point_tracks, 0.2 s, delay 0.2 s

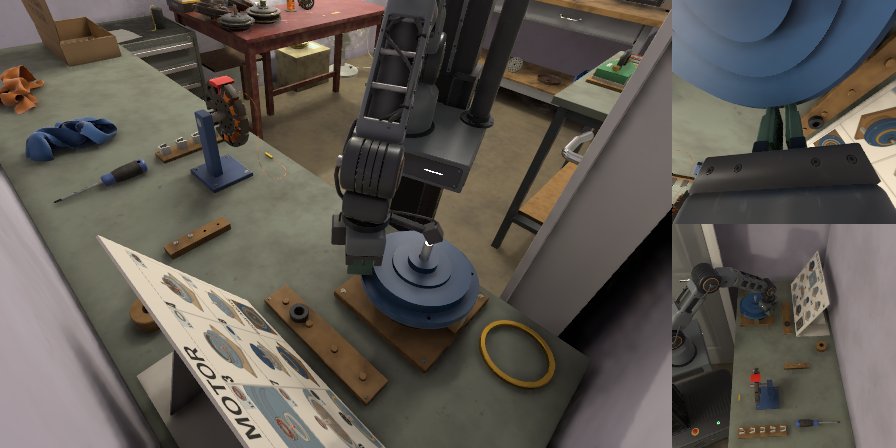R 38 65 603, -5 73 69, -1 69 -73, 8. Base. Camera 547, 5 -73 -68
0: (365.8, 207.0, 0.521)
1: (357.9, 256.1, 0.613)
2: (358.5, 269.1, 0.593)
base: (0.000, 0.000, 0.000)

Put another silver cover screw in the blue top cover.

0: (365.8, 206.0, 0.521)
1: (358.6, 257.0, 0.610)
2: (357.9, 266.3, 0.596)
